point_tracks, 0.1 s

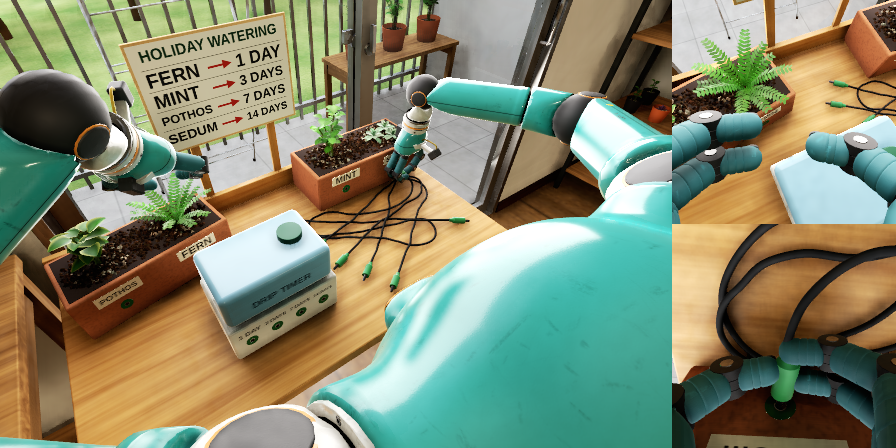R 174 -124 963, -5 66 75, -75 47 -47, 2, tips 0 -11 128, 12 5 130, -12 12 132. L -238 -67 527, -8 7 99, 99 -12 8, 26, tips 0 22 129, 12 -21 130, -12 -21 130. Base. Camera 616, -2 -72 -70
0: (411.5, 136.5, 0.874)
1: (405.0, 173.5, 0.968)
2: (399.2, 177.0, 0.958)
3: (0.000, -0.011, 0.128)
4: (0.012, 0.005, 0.130)
5: (-0.012, 0.012, 0.132)
10: (126.7, 154.1, 0.407)
11: (184.1, 173.8, 0.529)
12: (150.8, 177.2, 0.525)
13: (0.000, 0.022, 0.129)
14: (0.012, -0.021, 0.130)
15: (-0.012, -0.021, 0.130)
base: (0.000, 0.000, 0.000)

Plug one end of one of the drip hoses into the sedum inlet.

0: (410.0, 136.1, 0.877)
1: (403.4, 173.1, 0.971)
2: (398.3, 176.3, 0.962)
3: (0.000, 0.000, 0.122)
4: (0.012, -0.001, 0.125)
5: (-0.012, -0.003, 0.124)
10: (126.7, 154.0, 0.407)
11: (184.1, 173.7, 0.528)
12: (151.0, 177.1, 0.525)
